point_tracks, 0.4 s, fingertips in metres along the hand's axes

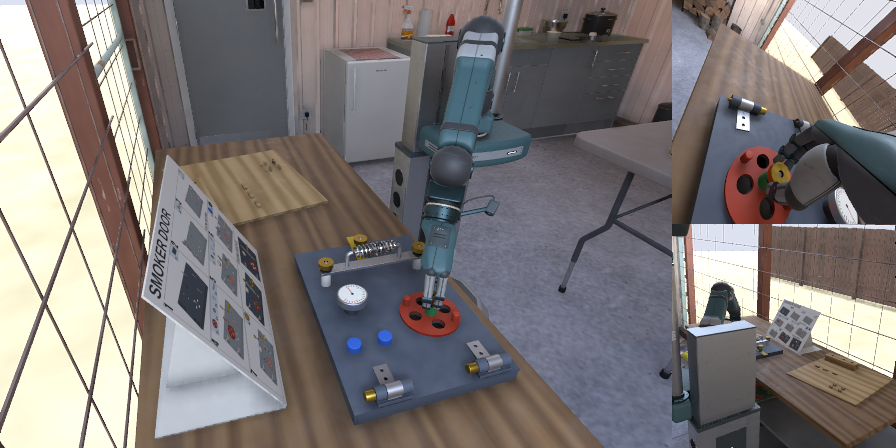R 180 132 751, -1 85 53, -35 50 -80, 23, tips 15 28 124, 24 66 125, 7 67 125. Base. Camera 581, 1 -85 -53
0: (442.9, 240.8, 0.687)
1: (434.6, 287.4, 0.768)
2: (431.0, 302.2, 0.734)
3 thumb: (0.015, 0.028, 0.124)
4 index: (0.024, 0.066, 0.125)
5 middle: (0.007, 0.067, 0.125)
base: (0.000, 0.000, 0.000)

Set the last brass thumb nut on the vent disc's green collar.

0: (443.1, 240.1, 0.687)
1: (435.3, 285.2, 0.772)
2: (431.0, 303.4, 0.730)
3 thumb: (0.014, 0.023, 0.124)
4 index: (0.024, 0.070, 0.126)
5 middle: (0.007, 0.070, 0.125)
